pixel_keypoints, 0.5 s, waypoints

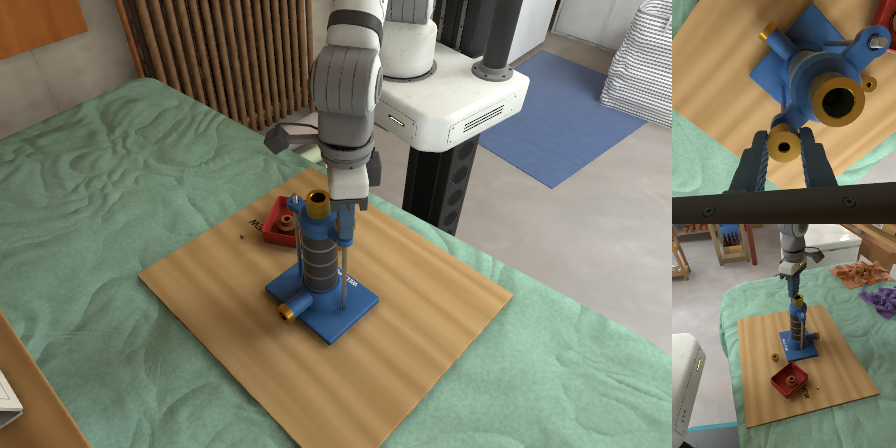R 13 -4 713, 1 70 71, -7 -71 70, 26. Camera 1538, 0 -70 -71

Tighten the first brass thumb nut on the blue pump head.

R509396501502499518514490484
